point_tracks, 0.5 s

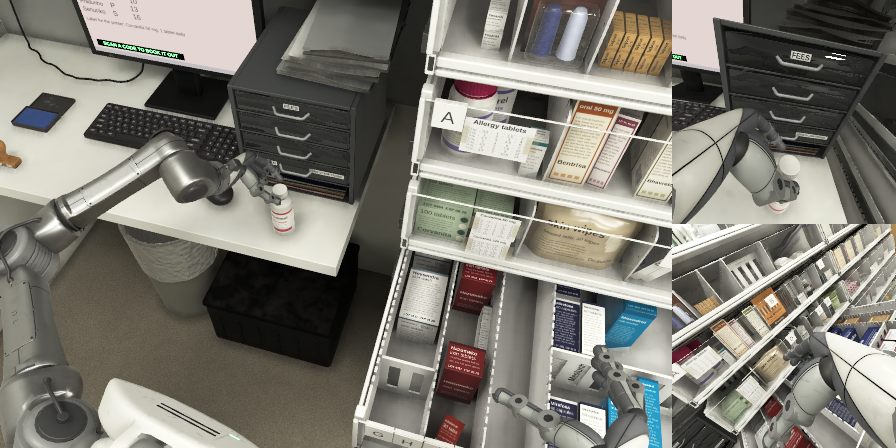R 238 167 611, -29 -45 84, 95 -24 20, 104, tips 9 -10 133, 25 112 135, 7 113 135, -11 113 131. L -128 -78 1220, 69 47 56, 3 75 -66, 32, tips 13 -17 133, 16 -84 135, 7 -47 79, -11 -43 70. Camera 941, 0 -63 -78
0: (635.9, 466.5, 0.509)
1: (503.3, 393.2, 0.598)
2: (602.6, 359.8, 0.623)
3: (0.009, -0.010, 0.133)
4: (0.025, 0.112, 0.135)
5: (0.007, 0.113, 0.135)
6: (-0.011, 0.113, 0.131)
10: (232.6, 157.7, 1.153)
11: (275.7, 195.6, 1.202)
12: (276.7, 178.5, 1.237)
13: (0.013, -0.017, 0.133)
14: (0.016, -0.084, 0.135)
15: (0.007, -0.047, 0.079)
16: (-0.011, -0.043, 0.070)

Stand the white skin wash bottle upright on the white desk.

0: (635.8, 466.6, 0.509)
1: (503.3, 393.3, 0.598)
2: (602.7, 359.8, 0.623)
10: (213.7, 144.8, 1.126)
11: (258.6, 184.1, 1.176)
12: (260.1, 167.0, 1.210)
15: (0.007, -0.047, 0.080)
16: (-0.011, -0.043, 0.071)
